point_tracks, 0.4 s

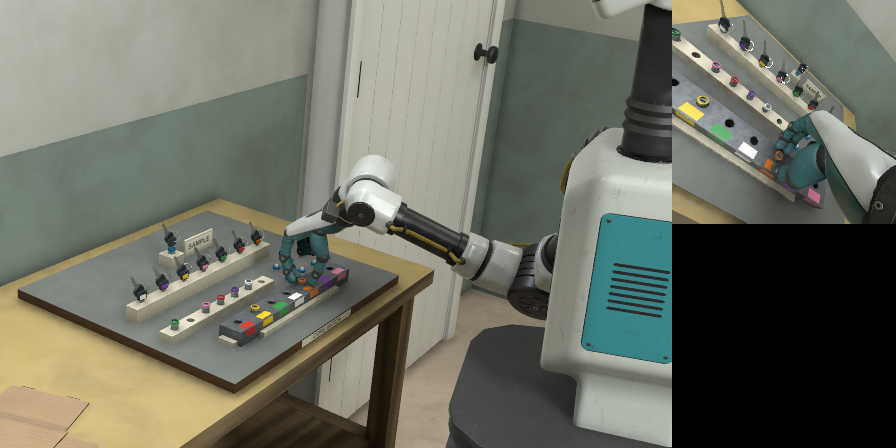R -57 90 1660, -9 92 38, -87 -25 42, 20, tips 15 29 124, 24 63 125, 6 64 125, -10 41 61, -22 40 55. Base. Camera 773, 9 -92 -38
0: (307.3, 210.9, 1.614)
1: (312.1, 278.6, 1.651)
2: (292.3, 272.3, 1.668)
3: (0.015, 0.029, 0.124)
4: (0.024, 0.063, 0.125)
5: (0.006, 0.064, 0.125)
6: (-0.010, 0.041, 0.061)
7: (-0.022, 0.040, 0.055)
base: (0.000, 0.000, 0.000)

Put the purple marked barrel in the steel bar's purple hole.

0: (308.0, 206.8, 1.612)
1: (312.9, 274.7, 1.649)
2: (292.7, 268.3, 1.666)
4: (0.024, 0.065, 0.125)
5: (0.006, 0.065, 0.125)
6: (-0.010, 0.040, 0.064)
7: (-0.021, 0.039, 0.059)
